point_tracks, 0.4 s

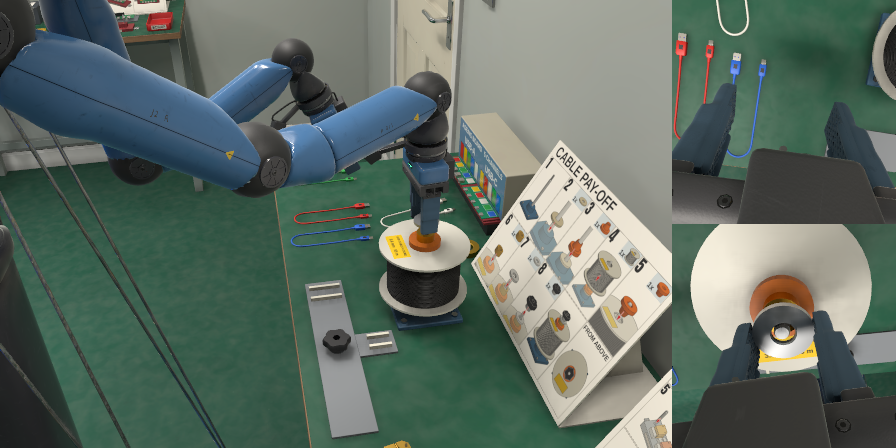R 151 -10 1163, 5 84 54, 22 52 -83, 43. L 24 -131 1320, 45 71 54, 14 54 -83, 70. Base. Camera 1630, -4 -84 -54
0: (424.4, 155.0, 1.098)
1: (417.1, 208.2, 1.189)
2: (429.0, 227.1, 1.137)
10: (318.6, 106.1, 1.256)
11: (350.8, 166.5, 1.283)
12: (343.5, 145.6, 1.358)
base: (0.000, 0.000, 0.000)

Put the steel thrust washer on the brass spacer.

0: (424.2, 160.8, 1.104)
1: (418.0, 214.7, 1.191)
2: (427.9, 230.7, 1.147)
